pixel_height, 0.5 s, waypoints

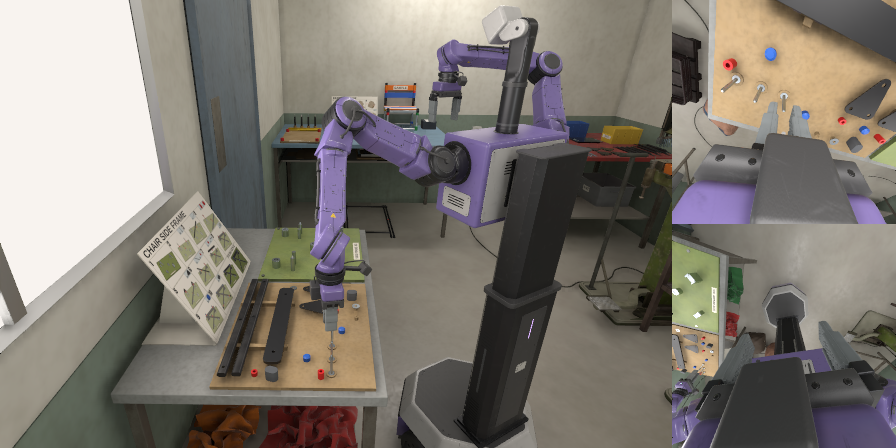R 388 238 1455, 0 100 0, 88 0 47, 94. L -10 612 774, 0 100 0, -17 0 98, 20. Base. Camera 702, 0 41 91, 100 -1 0

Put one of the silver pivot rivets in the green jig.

L329331057499500500500 B500500500
